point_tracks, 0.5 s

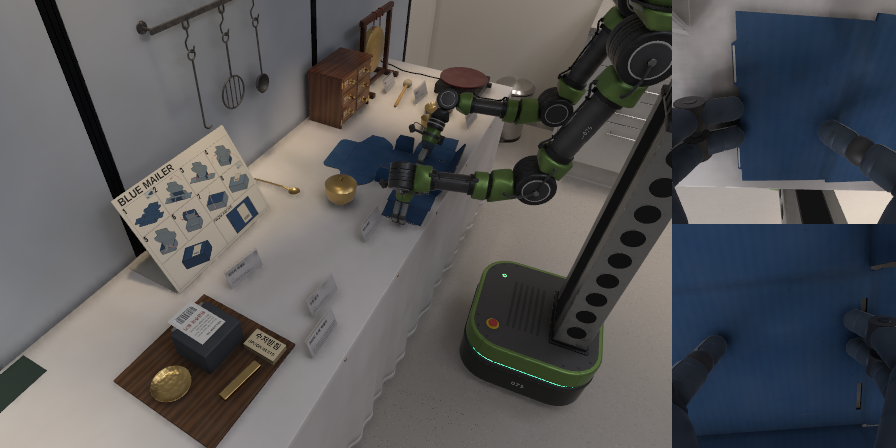R 308 -225 1721, -18 66 73, 40 -62 67, 91, tips 0 -54 145, 12 53 147, -12 56 145. L 219 -34 1529, 3 66 75, 40 -70 60, 51, tips 0 33 129, 12 -35 131, -12 -35 131. Base. Camera 1006, 1 -74 -67
0: (430.4, 134.6, 1.633)
1: (415.3, 169.4, 1.683)
2: (423.9, 152.9, 1.758)
3: (0.000, -0.054, 0.145)
4: (0.012, 0.053, 0.147)
5: (-0.012, 0.056, 0.145)
10: (405.9, 185.6, 1.439)
11: (406.1, 205.0, 1.551)
12: (399.3, 219.9, 1.508)
13: (0.000, 0.033, 0.129)
14: (0.012, -0.035, 0.131)
15: (-0.012, -0.035, 0.131)
base: (0.000, 0.000, 0.000)

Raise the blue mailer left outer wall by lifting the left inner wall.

0: (430.2, 137.6, 1.642)
1: (415.4, 172.1, 1.693)
2: (423.7, 155.7, 1.766)
3: (0.000, -0.054, 0.146)
5: (-0.012, 0.053, 0.147)
10: (409.4, 176.3, 1.404)
11: (408.7, 191.6, 1.521)
12: (402.8, 205.1, 1.496)
14: (0.012, -0.029, 0.130)
15: (-0.012, -0.028, 0.131)
